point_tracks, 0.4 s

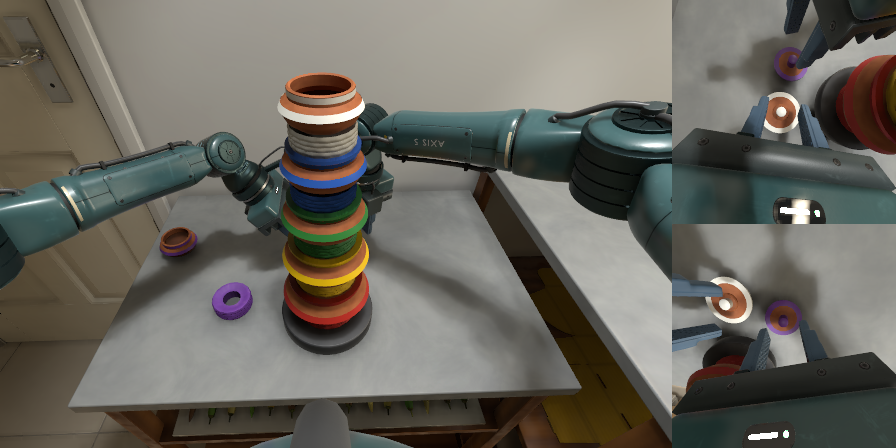R 37 14 620, -2 72 69, 85 -35 39, 42. L -57 17 621, 59 58 56, 4 67 -74, 42. Base. Camera 492, 0 -74 -67
0: (359.2, 178.6, 0.537)
1: (340.9, 236.4, 0.608)
2: (367.9, 224.6, 0.632)
10: (259.7, 191.2, 0.554)
11: (304.6, 243.5, 0.598)
12: (305.5, 220.9, 0.644)
base: (0.000, 0.000, 0.000)

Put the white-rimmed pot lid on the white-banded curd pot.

0: (357.9, 181.8, 0.541)
1: (340.1, 239.0, 0.612)
2: (366.9, 227.1, 0.636)
10: (259.7, 191.3, 0.554)
11: (304.6, 243.5, 0.599)
12: (305.6, 220.9, 0.644)
